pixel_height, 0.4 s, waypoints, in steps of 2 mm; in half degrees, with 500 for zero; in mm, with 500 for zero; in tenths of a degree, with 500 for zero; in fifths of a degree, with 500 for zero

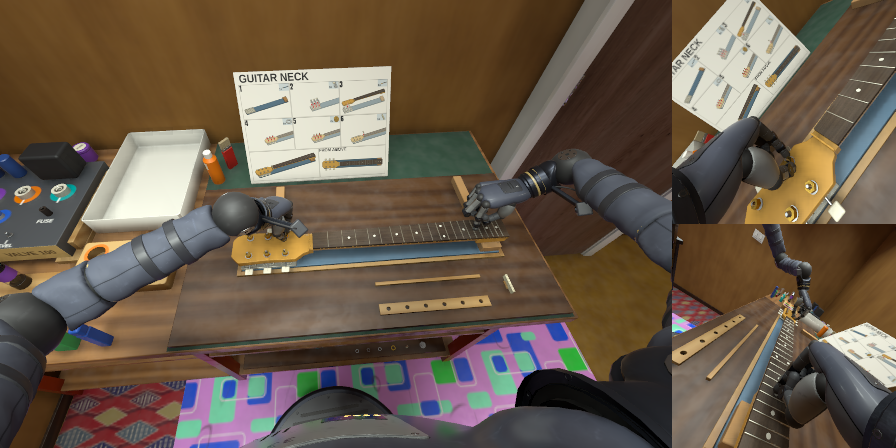R 327 561 403, -32 94 -12, -94 -33 -6, 0, tips 21 44 80, 19 36 119, 6 43 75, -10 40 66, -22 39 60. L -122 570 389, -1 100 0, -28 0 -96, 1, tips 17 -35 124, 16 -58 125, 7 -44 68, -10 -40 60, -21 -40 55. Base. Head -9 54. Camera 1492, 0 81 59, 100 0 0

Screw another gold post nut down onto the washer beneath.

R471225464500500500501t500500500i500501500m500500500r500500501l499500500 L285232460500527499501t500501500i500499500m500500500r500500500l501500500 B500500500
